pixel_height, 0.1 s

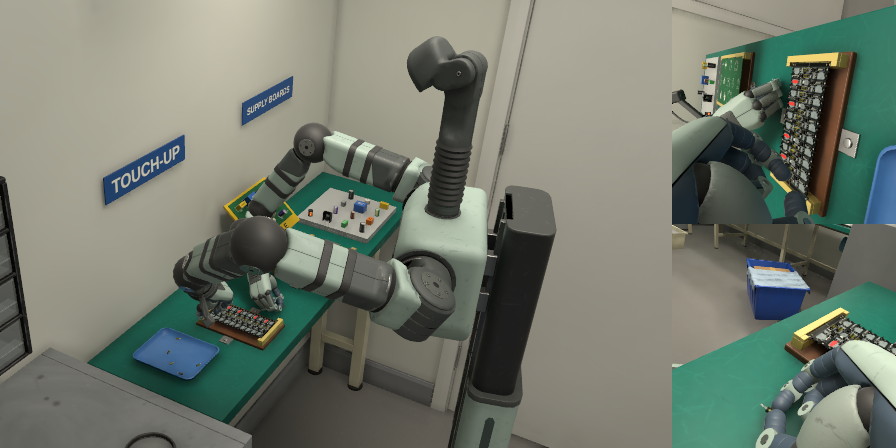R -42 1049 1421, 59 81 -5, -11 1 -99, 0, tips 15 32 91, 16 44 92, 6 37 57, -8 35 51. L -189 972 1277, -32 92 23, -70 -6 -72, 4, tips 14 -27 90, 15 -52 92, 6 -36 62, -8 -34 55. Base. Camera 1049, 4 49 87, 100 -8 0

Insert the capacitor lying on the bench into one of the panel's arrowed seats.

R280307000m500500500r500500500 L209314077500500500501t500500500i500501500m500500500r500500500 B500500500
